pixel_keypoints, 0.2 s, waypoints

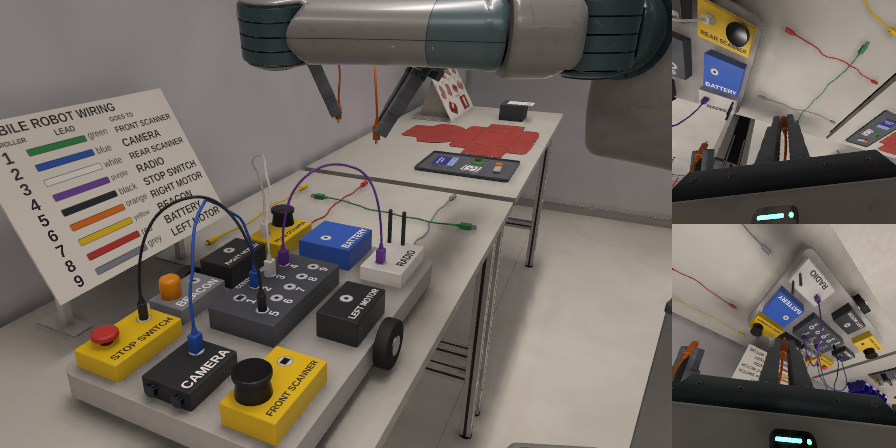R 84 -176 997, -52 81 27, 12 38 -92, 13. L -4 -245 1162, 41 82 40, -12 -38 92, 13. Base. Camera 542, 0 -92 -39

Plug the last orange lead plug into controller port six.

R582268501544354495546356507 L475249501497326496498329506 B500507504
